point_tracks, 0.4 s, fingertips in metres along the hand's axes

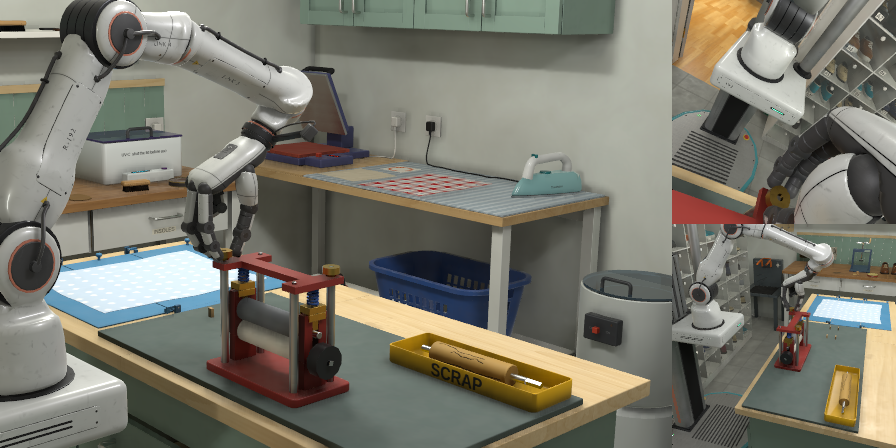R -194 41 1799, 0 98 20, -85 10 -52, 18, tips 21 45 176, 34 85 178, 8 85 178, -14 61 79, -31 59 72. Base. Camera 660, 1 -98 -21
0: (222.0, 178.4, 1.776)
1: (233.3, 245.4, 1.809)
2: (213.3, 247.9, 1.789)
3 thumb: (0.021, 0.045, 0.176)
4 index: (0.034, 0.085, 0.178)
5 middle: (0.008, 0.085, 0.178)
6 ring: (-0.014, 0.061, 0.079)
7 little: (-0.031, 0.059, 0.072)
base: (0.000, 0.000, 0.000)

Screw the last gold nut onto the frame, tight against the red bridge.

0: (222.6, 178.8, 1.775)
1: (229.9, 246.4, 1.804)
2: (216.2, 247.0, 1.798)
3 thumb: (0.023, 0.063, 0.171)
4 index: (0.032, 0.075, 0.175)
5 middle: (0.008, 0.077, 0.174)
6 ring: (-0.015, 0.061, 0.080)
